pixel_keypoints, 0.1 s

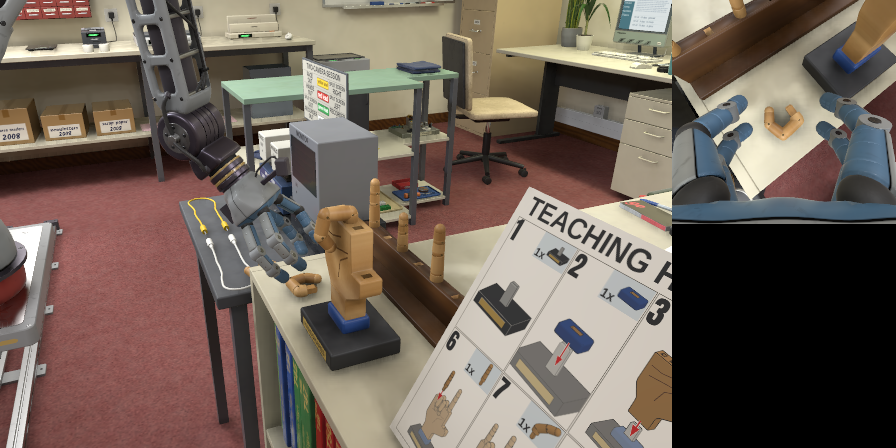R -57 48 870, 64 76 15, -24 38 -90, 79, tips 18 -47 146, 18 47 146, -18 47 146, -18 -48 147. Camera 460, -1 -91 -41

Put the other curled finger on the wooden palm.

R414461502473527504453569499t500500500i500500500m500500500r500500500
